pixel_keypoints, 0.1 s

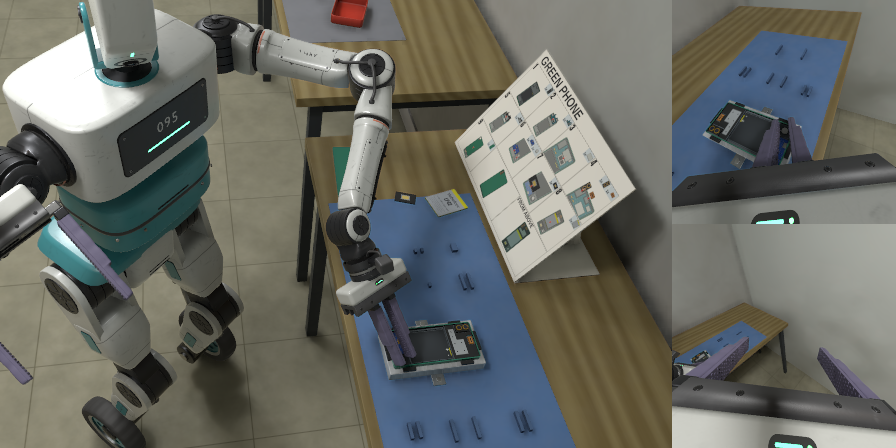R -300 122 758, 65 75 7, -69 63 -37, 128. L 122 237 1204, 39 90 21, -76 44 -47, 17. Base. Camera 1102, 9 -65 -75

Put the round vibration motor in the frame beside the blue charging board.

L541601503558693505572678505 B500500500
